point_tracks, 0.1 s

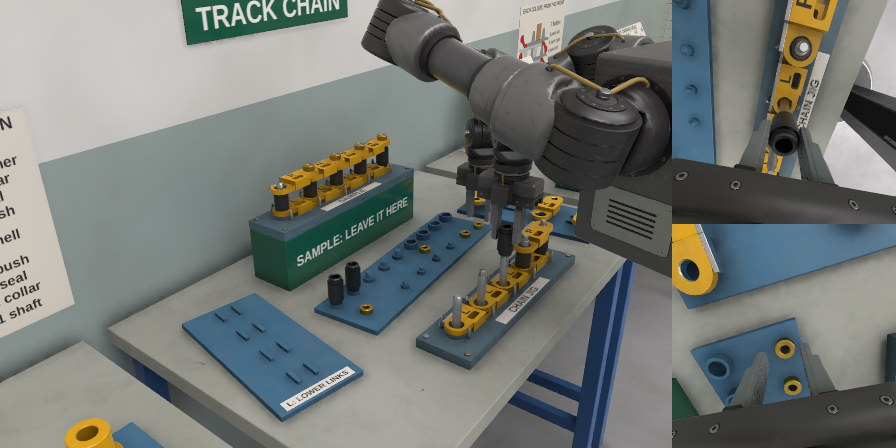R 354 -25 1488, 4 91 42, 76 24 -60, 38. L 328 21 1159, 4 91 42, 76 24 -60, 31. Base. Camera 667, -4 -91 -42
0: (481.1, 166.9, 1.438)
1: (467.8, 210.1, 1.506)
2: (488.9, 215.6, 1.471)
10: (510.3, 175.3, 1.109)
11: (517.9, 237.3, 1.144)
12: (493.1, 230.5, 1.175)
base: (0.000, 0.000, 0.000)

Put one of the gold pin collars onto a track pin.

0: (481.0, 171.3, 1.441)
1: (467.7, 214.1, 1.509)
2: (488.7, 219.7, 1.474)
10: (509.8, 181.5, 1.114)
11: (509.7, 240.9, 1.158)
12: (500.1, 238.2, 1.170)
